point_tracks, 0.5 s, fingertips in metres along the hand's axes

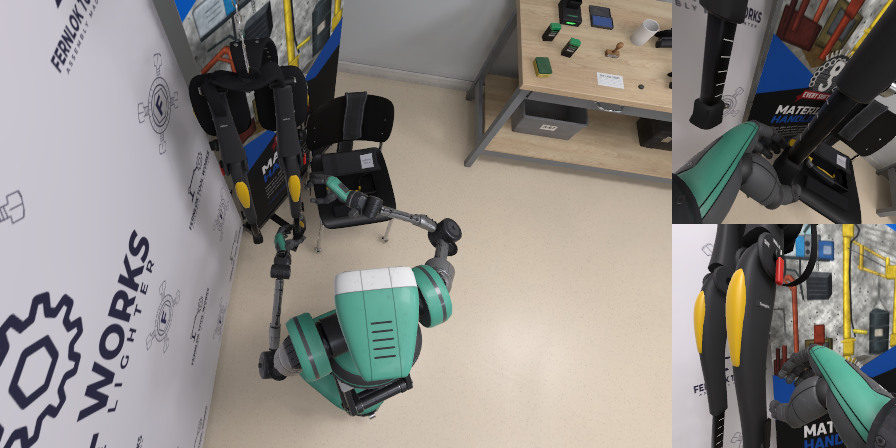R -86 -107 1427, -87 20 46, -33 -92 -23, 33, tips 15 22 125, 21 71 125, 4 71 125, -13 71 122, -28 74 109. L -158 35 1650, 58 -33 74, 74 59 -32, 55, tips 15 -12 124, 21 -81 126, 4 -82 126, -13 -80 122, -27 -81 109. Base. Camera 2409, 7 -35 -93
0: (340.3, 183.8, 1.372)
1: (312.8, 199.3, 1.433)
2: (307.5, 184.9, 1.421)
3 thumb: (0.015, 0.022, 0.125)
4 index: (0.021, 0.071, 0.125)
5 middle: (0.004, 0.071, 0.125)
6 ring: (-0.013, 0.071, 0.122)
7 little: (-0.028, 0.074, 0.109)
10: (274.9, 242.9, 1.561)
11: (302.3, 237.4, 1.638)
12: (289.1, 226.3, 1.662)
13 thumb: (0.015, -0.012, 0.124)
14 index: (0.021, -0.081, 0.126)
15 middle: (0.004, -0.082, 0.126)
16 ring: (-0.013, -0.080, 0.122)
17 little: (-0.027, -0.081, 0.109)
base: (0.000, 0.000, 0.000)

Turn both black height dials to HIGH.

0: (344.0, 167.1, 1.319)
1: (313.0, 185.6, 1.359)
2: (308.8, 171.2, 1.360)
3 thumb: (0.015, 0.025, 0.124)
4 index: (0.021, 0.070, 0.125)
5 middle: (0.004, 0.069, 0.125)
6 ring: (-0.013, 0.070, 0.122)
7 little: (-0.028, 0.071, 0.109)
10: (257.3, 252.8, 1.516)
11: (285.1, 245.6, 1.595)
12: (274.1, 236.2, 1.615)
13 thumb: (0.015, -0.019, 0.124)
14 index: (0.021, -0.075, 0.125)
15 middle: (0.004, -0.075, 0.126)
16 ring: (-0.013, -0.075, 0.122)
17 little: (-0.028, -0.078, 0.109)
